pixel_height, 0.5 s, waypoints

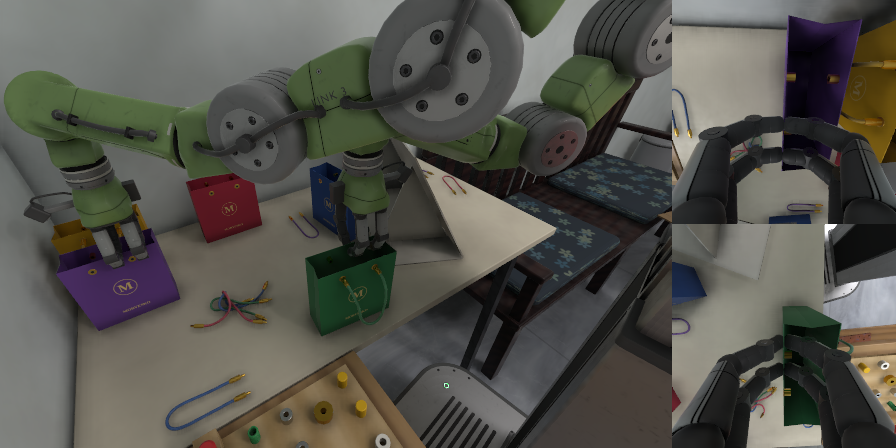R 35 367 438, 0 100 0, 46 0 -89, 0, tips 19 -5 145, 18 7 146, -18 6 146, -18 -6 146. L -363 371 419, -1 100 0, -53 -1 85, 0, tips 18 6 129, 18 -7 130, -18 -7 129, -18 6 128. Base. Camera 509, -1 59 81, 100 2 0

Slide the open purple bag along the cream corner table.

R357244141500500500501t500514493i500478488m500479489r500519490 L130256136500500500500t500492495i500514492m500514492r500488494 B500500500
